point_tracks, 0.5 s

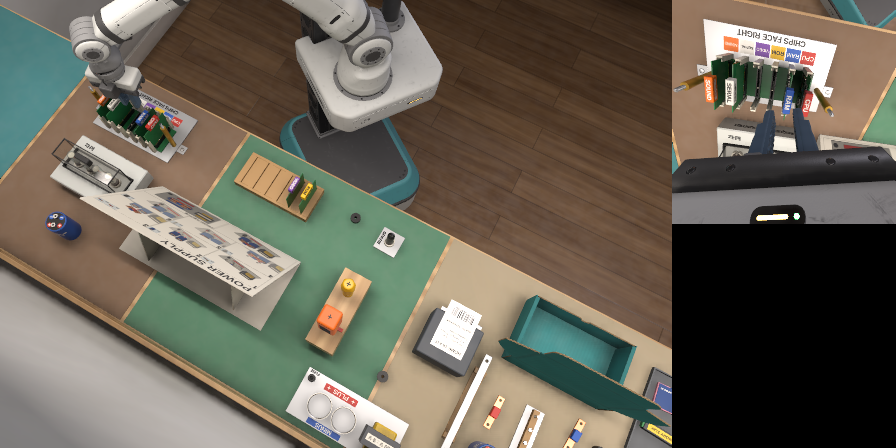R -497 -298 1249, -1 32 95, 97 24 -7, 21. Base. Camera 2080, 0 -31 -95
0: (110.1, 69.9, 1.135)
1: (122.1, 97.9, 1.250)
2: (137.8, 101.6, 1.247)
base: (0.000, 0.000, 0.000)

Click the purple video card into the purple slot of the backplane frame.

0: (162.0, 93.1, 1.117)
1: (171.2, 126.4, 1.226)
2: (184.7, 116.1, 1.235)
